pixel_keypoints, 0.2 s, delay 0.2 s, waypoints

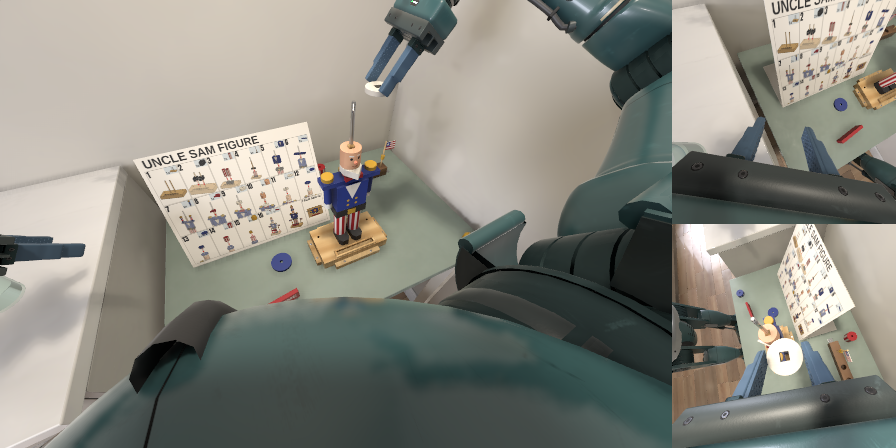R 80 -260 408, -53 65 54, -33 -75 58, 47. L -432 35 345, 11 8 99, 98 16 -12, 52. Base. Head -29 52. Camera 575, 0 -62 -78

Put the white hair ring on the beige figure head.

R602148352556293368537273364 L102536499240539499202525499 B500500500
